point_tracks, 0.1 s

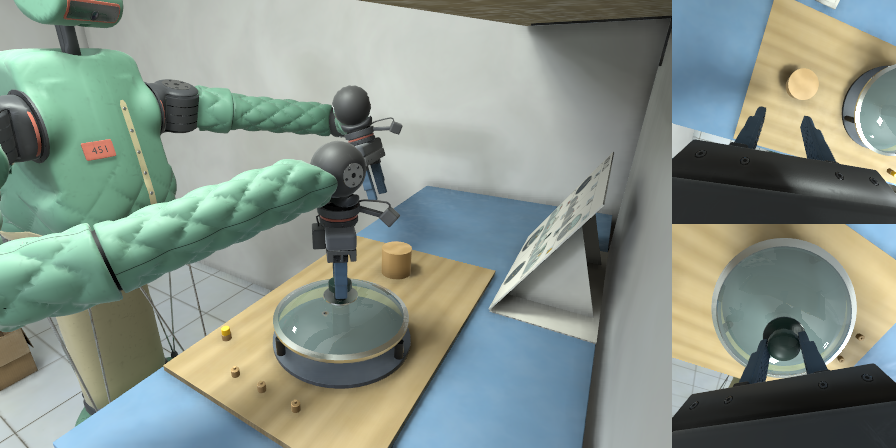R 7 106 713, 2 92 40, 7 39 -92, 40. L 98 -76 963, 30 92 23, -47 36 -81, 50. Base. Camera 1325, -3 -92 -39
0: (337.8, 220.3, 0.665)
1: (337.7, 274.1, 0.740)
2: (340.4, 292.1, 0.685)
10: (361.6, 142.4, 0.935)
11: (370.3, 195.5, 0.934)
12: (381.5, 187.0, 0.991)
base: (0.000, 0.000, 0.000)

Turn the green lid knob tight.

0: (338.1, 220.4, 0.666)
1: (344.8, 276.2, 0.734)
2: (333.4, 290.2, 0.691)
